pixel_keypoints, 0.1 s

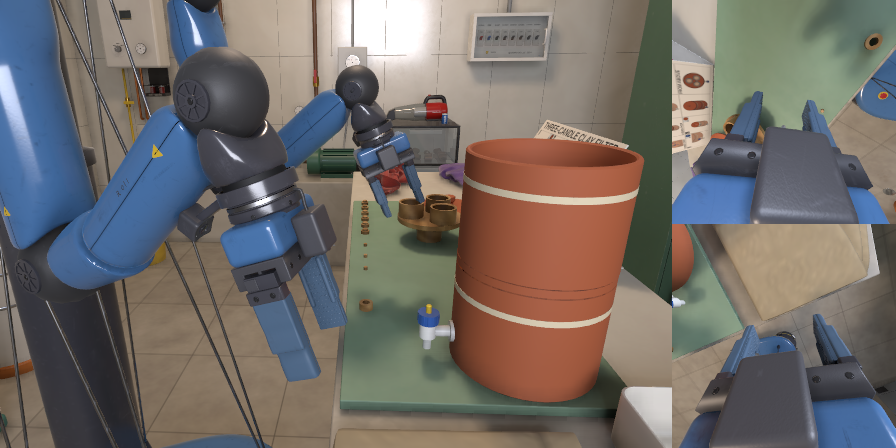R -18 102 416, 33 92 20, -28 30 -91, 75. L 124 -40 859, 39 88 28, -91 41 0, 56. Base. Camera 1223, -1 -94 -33

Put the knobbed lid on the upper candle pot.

R432484500 L546371556552468549585442560 B500500500
